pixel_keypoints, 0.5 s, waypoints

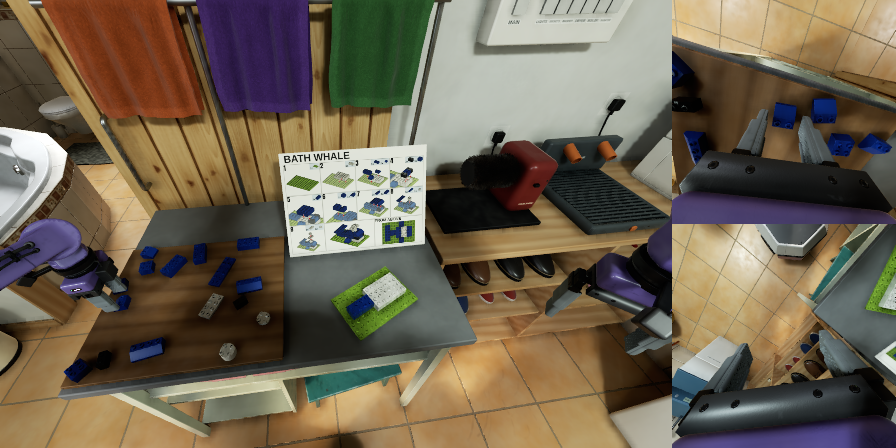R 398 155 417, 0 72 70, -82 -39 41, 94. L -544 180 659, 0 72 70, -23 -68 70, 44. Base. Camera 640, 0 -71 -70

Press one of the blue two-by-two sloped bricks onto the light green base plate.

R816581500 L253571524287597521280631522 B500500500
